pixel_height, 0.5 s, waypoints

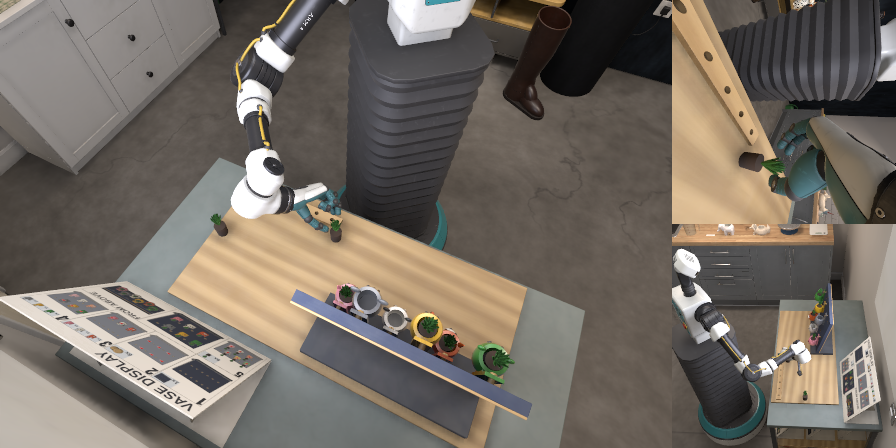R -21 819 492, 60 74 -30, 45 -1 89, 38, tips 15 20 125, 24 74 125, 6 72 126, -10 40 66, -22 39 60. Base. Camera 914, -1 86 50, 100 1 0

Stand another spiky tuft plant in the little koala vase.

R333223081500500500481t500509500i500490500m500488499r500500500l500500500 B500500500
